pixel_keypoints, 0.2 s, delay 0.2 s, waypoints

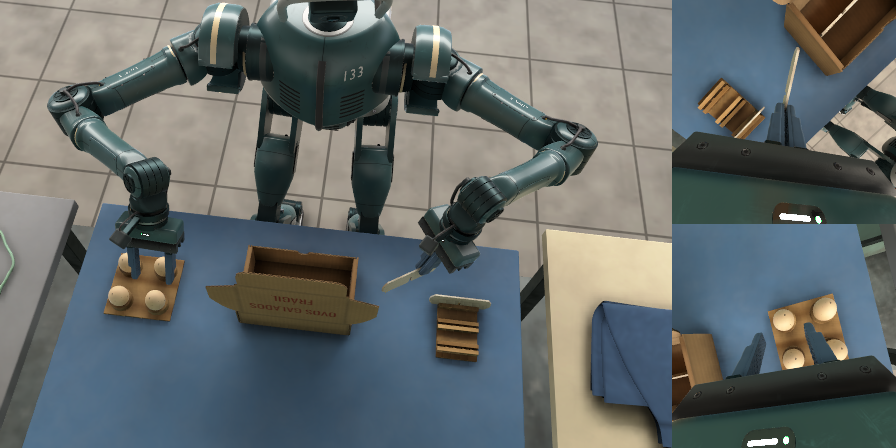R -345 94 1181, -11 83 54, -99 -15 4, 55. L 164 79 1166, -34 57 75, -44 -80 41, 2. Base. Camera 1189, 4 -47 -88

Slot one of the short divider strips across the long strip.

R314494500 L571492507543546503553560503 B500500500
